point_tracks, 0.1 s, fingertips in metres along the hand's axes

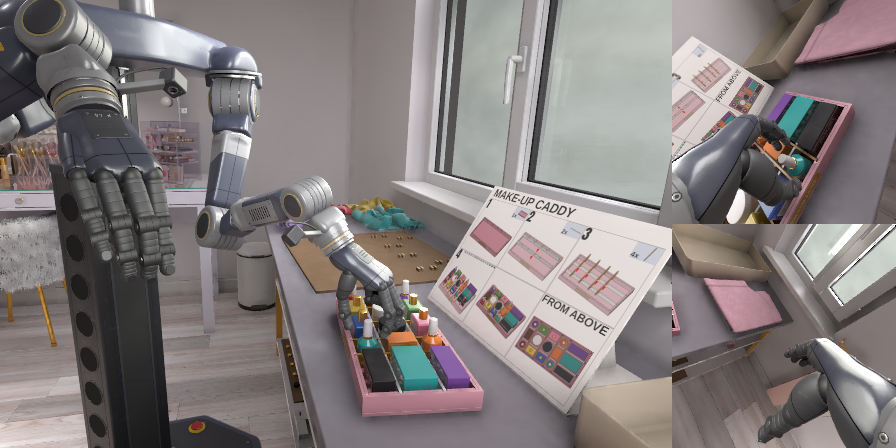R -199 25 429, -2 97 24, 68 19 -70, 96, tips 15 -12 123, 21 106 124, 4 106 125, -13 107 122, -28 104 102. L 52 170 714, 2 98 22, -92 -7 39, 49, tips 15 -15 124, 24 -78 125, 6 -79 125, -10 -40 62, -22 -39 56. Base. Camera 1143, 2 -97 -24
0: (124.9, 125.5, 0.400)
1: (117.6, 236.0, 0.470)
2: (159.2, 263.0, 0.388)
3 thumb: (0.015, -0.012, 0.123)
4 index: (0.021, 0.106, 0.124)
5 middle: (0.004, 0.106, 0.125)
6 ring: (-0.013, 0.107, 0.122)
7 little: (-0.028, 0.104, 0.102)
10: (365.9, 255.9, 0.688)
11: (346.9, 321.6, 0.727)
12: (386.2, 328.3, 0.700)
13 thumb: (0.015, -0.015, 0.124)
14 index: (0.024, -0.078, 0.125)
15 middle: (0.006, -0.079, 0.125)
16 ring: (-0.010, -0.040, 0.062)
17 little: (-0.022, -0.039, 0.056)
base: (0.000, 0.000, 0.000)

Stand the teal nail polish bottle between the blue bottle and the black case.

0: (125.1, 125.6, 0.400)
1: (117.6, 236.0, 0.470)
2: (159.3, 263.0, 0.388)
10: (365.9, 255.1, 0.688)
11: (346.8, 320.9, 0.727)
12: (386.4, 327.6, 0.700)
13 thumb: (0.015, -0.014, 0.124)
14 index: (0.024, -0.079, 0.125)
15 middle: (0.006, -0.080, 0.125)
16 ring: (-0.010, -0.041, 0.063)
17 little: (-0.021, -0.039, 0.057)
